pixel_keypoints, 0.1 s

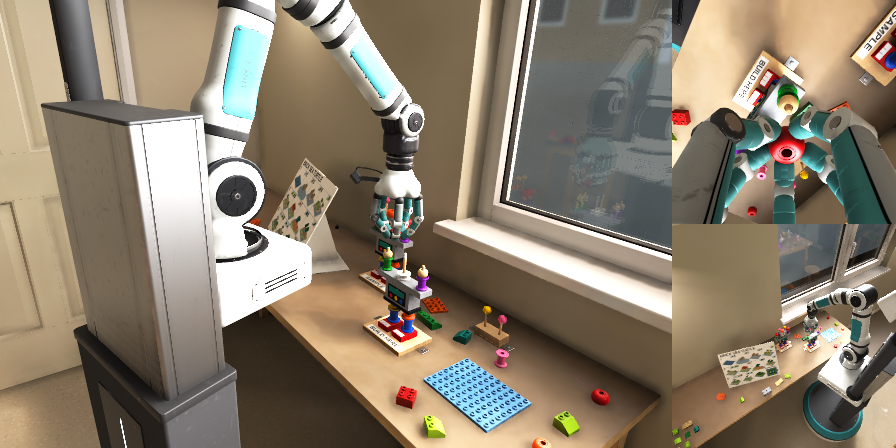R 134 18 1019, -2 94 35, 96 -8 26, 24, tips 0 -18 146, 20 -6 146, 12 18 146, -11 16 146, -17 -6 146. Base. Camera 619, 1 -94 -35

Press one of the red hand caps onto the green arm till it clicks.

R561434501551512502563509499t500523485i468512475m481473477r520472475l533512474 B500500500
